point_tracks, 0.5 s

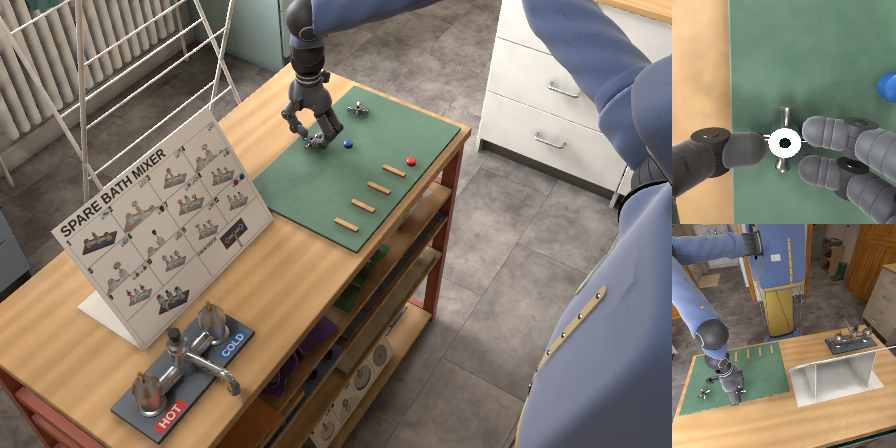R -61 -214 1763, 1 67 74, 83 40 -38, 23, tips 0 -24 158, 15 22 160, -15 22 160. Base. Camera 1192, -1 -67 -74
0: (308.7, 99.2, 1.674)
1: (303.7, 134.7, 1.771)
2: (317.6, 140.8, 1.754)
3: (0.000, -0.024, 0.158)
4: (0.015, 0.022, 0.160)
5: (-0.015, 0.022, 0.160)
base: (0.000, 0.000, 0.000)

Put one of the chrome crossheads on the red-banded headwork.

0: (308.6, 99.3, 1.675)
1: (305.6, 135.7, 1.769)
2: (315.3, 140.0, 1.758)
3: (0.000, -0.021, 0.158)
4: (0.015, 0.012, 0.160)
5: (-0.015, 0.012, 0.160)
